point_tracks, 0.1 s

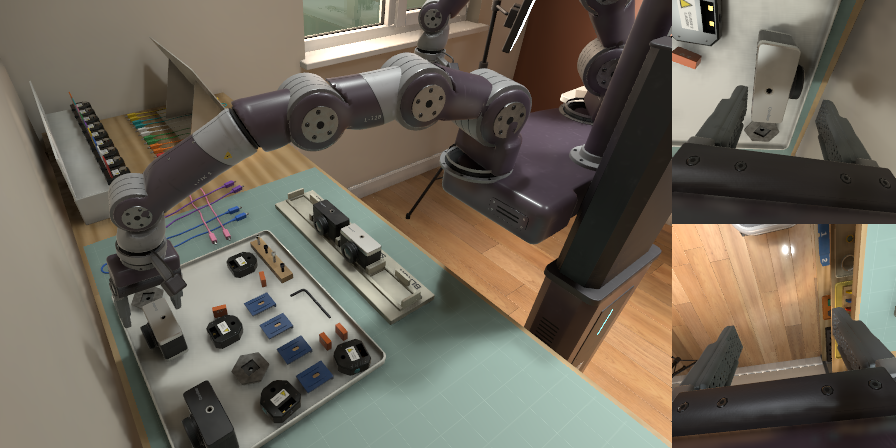R 214 -277 1057, 0 79 62, -82 35 -45, 94. L -315 143 723, -17 77 61, -79 26 -55, 72. Base. Camera 657, 0 -79 -62
0: (427.5, 62.6, 0.983)
1: (437.4, 106.5, 1.083)
2: (403.9, 117.3, 1.032)
10: (142.5, 255.8, 0.650)
11: (121.2, 317.3, 0.698)
12: (177.0, 297.2, 0.748)
base: (0.000, 0.000, 0.000)

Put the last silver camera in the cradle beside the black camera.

0: (427.5, 62.6, 0.983)
1: (437.4, 106.5, 1.083)
2: (403.8, 117.3, 1.032)
10: (146.5, 264.4, 0.660)
11: (124.8, 324.0, 0.709)
12: (179.5, 303.8, 0.759)
